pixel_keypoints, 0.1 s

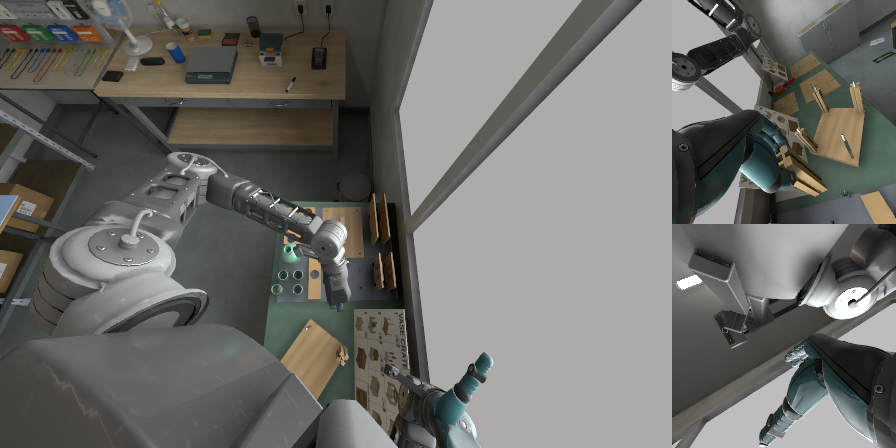R 181 207 249, 33 -83 -45, -31 35 -88, 96, tips 15 -12 123, 21 106 124, 4 106 125, -13 107 122. L -6 206 667, 1 37 93, -21 -91 37, 25, tips 15 -27 124, 24 -67 125, 7 -67 125, -10 -43 56. Base. Head 45 69. Camera 1083, 0 -36 -93

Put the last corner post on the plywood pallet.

R603837499t500500500i500500500m500500500r500500500 L482619474485613474484630482t502480494i499510497m499510497r500501500 B500500500 E500500
